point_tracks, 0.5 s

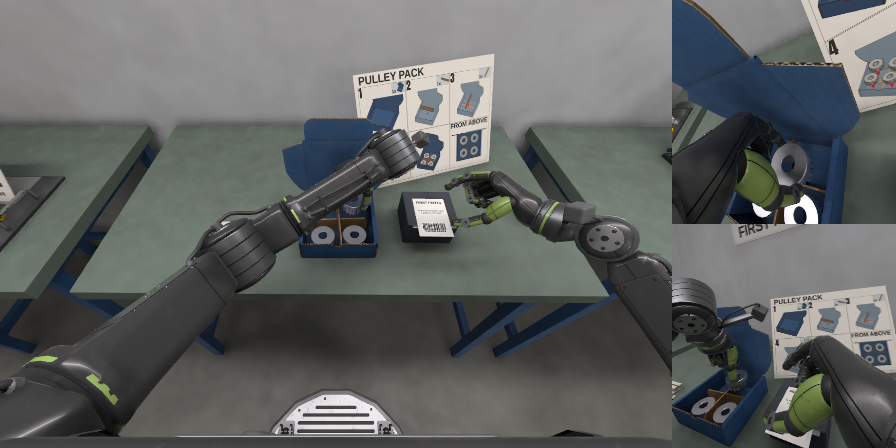R 231 -40 544, -77 21 60, -2 -95 31, 39, tips 15 9 124, 15 84 125, 6 44 74, -10 40 66, -21 39 59. L 41 -63 667, 0 62 78, 64 60 -48, 34, tips 15 -13 124, 15 -80 125, 6 -45 63, -10 -43 56, -22 -42 51. Base. Head 0 52. Camera 580, 0 -62 -78
0: (526.2, 184.0, 0.472)
1: (455.9, 216.7, 0.535)
2: (451.2, 188.5, 0.553)
3: (0.015, 0.009, 0.124)
4: (0.015, 0.084, 0.125)
5: (0.006, 0.044, 0.074)
6: (-0.010, 0.040, 0.066)
7: (-0.021, 0.039, 0.059)
10: (354.8, 156.1, 0.573)
11: (360.0, 203.2, 0.654)
12: (344.7, 190.7, 0.680)
13: (0.015, -0.013, 0.124)
14: (0.015, -0.080, 0.125)
15: (0.006, -0.045, 0.063)
16: (-0.010, -0.043, 0.056)
17: (-0.022, -0.042, 0.051)
base: (0.000, 0.000, 0.000)
head: (0.000, 0.900)

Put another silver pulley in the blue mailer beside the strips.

0: (526.2, 184.0, 0.472)
1: (456.0, 216.7, 0.535)
2: (451.2, 188.5, 0.553)
5: (0.006, 0.043, 0.074)
10: (353.6, 169.2, 0.613)
11: (356.9, 209.7, 0.699)
12: (345.6, 201.6, 0.716)
13: (0.016, -0.031, 0.122)
14: (0.016, -0.063, 0.123)
16: (-0.011, -0.042, 0.057)
17: (-0.021, -0.041, 0.051)
